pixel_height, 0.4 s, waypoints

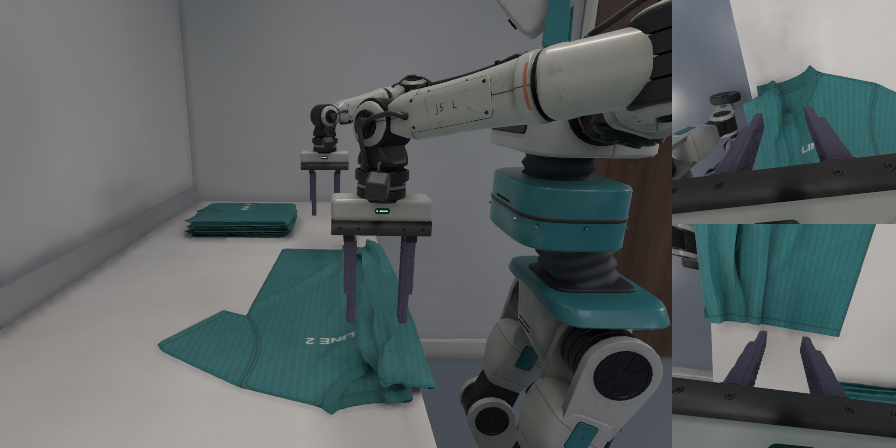R -29 276 1172, 0 100 0, -100 0 2, 50. L 58 275 551, -1 100 0, -100 -1 1, 60. Base. Camera 399, 0 26 97, 100 -1 0

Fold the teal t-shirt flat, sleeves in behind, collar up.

R324210123500500500500 L376311123 B506500501
